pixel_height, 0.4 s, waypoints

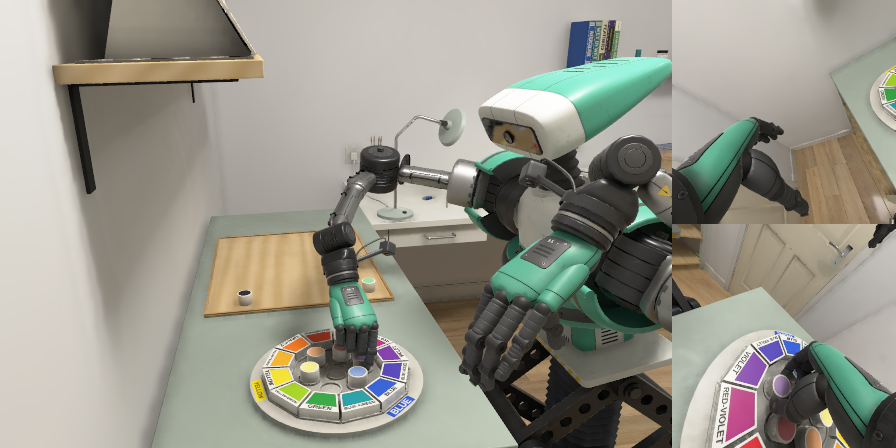R 36 533 836, 0 100 0, 31 0 -95, 20, tips 15 22 124, 15 68 126, 7 45 63, -10 43 56, -22 42 51. L 185 315 496, 0 100 0, 91 0 42, 96, tips 15 12 123, 21 -106 124, 4 -106 125, -13 -107 122, -28 -104 102. Base. Camera 570, -1 32 95, 100 2 0

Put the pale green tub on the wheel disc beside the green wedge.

R361344062500500500507t500496500i500507500m500499506r500499504l501498503 L514352255 B500500500
